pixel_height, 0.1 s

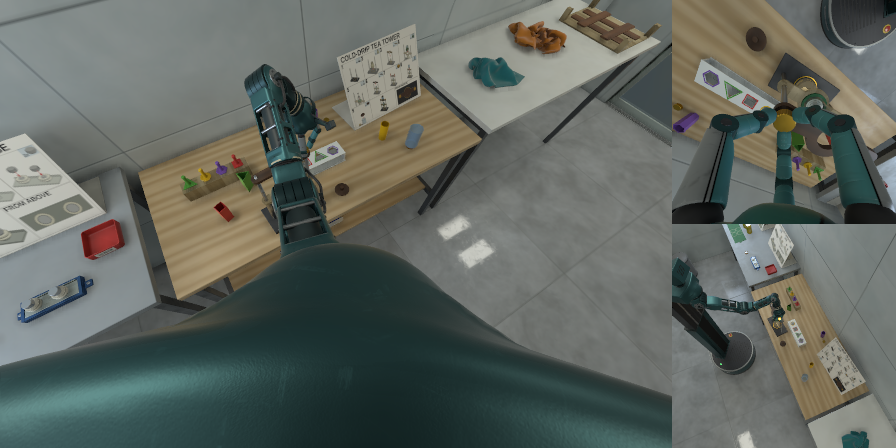R -98 590 538, -1 100 0, -80 -1 -60, 22, tips 0 -19 152, 17 10 152, -16 9 153. Base. Camera 883, 0 90 43, 100 0 0

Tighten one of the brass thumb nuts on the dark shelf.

R303146293500553499485t500511495i486492493m515491492 B500500500
